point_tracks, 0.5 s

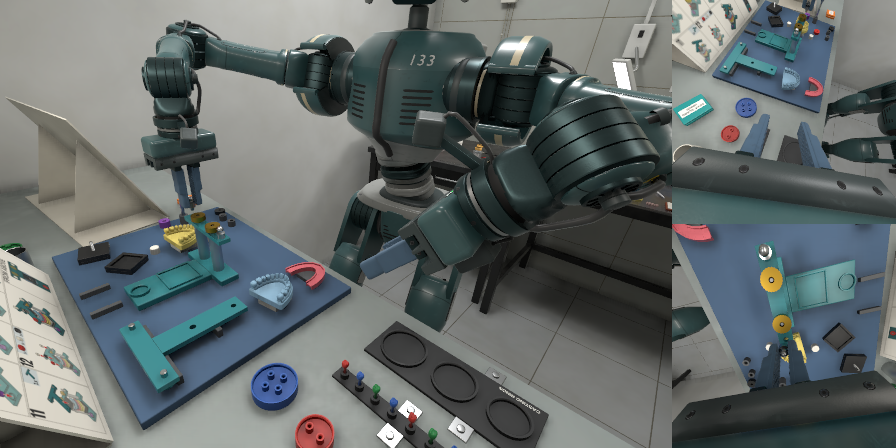R -272 -46 638, -3 88 47, -69 32 -65, 13. L 55 38 385, -59 42 69, 60 -35 72, 41. Base. Camera 1249, 3 -89 -46
0: (178.0, 133.7, 0.582)
1: (198.0, 195.9, 0.649)
2: (181.1, 200.6, 0.627)
10: (476.8, 208.1, 0.302)
11: (396.3, 245.7, 0.407)
12: (369.8, 268.2, 0.363)
base: (0.000, 0.000, 0.000)

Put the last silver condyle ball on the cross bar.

0: (177.2, 137.4, 0.582)
1: (194.0, 200.4, 0.643)
2: (183.3, 203.3, 0.630)
10: (476.6, 207.4, 0.303)
11: (396.2, 245.1, 0.407)
12: (369.8, 267.5, 0.363)
